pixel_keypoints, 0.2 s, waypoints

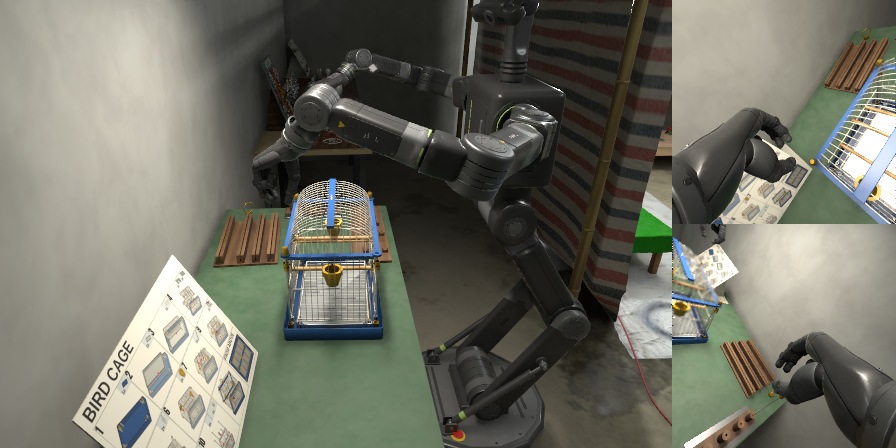R -38 -365 1595, -24 95 22, -73 -3 -69, 17, tips 15 31 124, 24 63 125, 7 63 125, -10 41 65, -21 39 60. L -115 -56 1004, 2 90 44, 90 17 -40, 23, tips 15 -28 124, 24 -65 125, 6 -66 125, -10 -40 66, -21 -39 59. Base. Camera 752, -2 -90 -44

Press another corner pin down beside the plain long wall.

R496278500493334502482331498t500500500r500500500l500500500 L439374500453460499434456501t500501500i500500500m500500500r500500500l500500500 B500500500
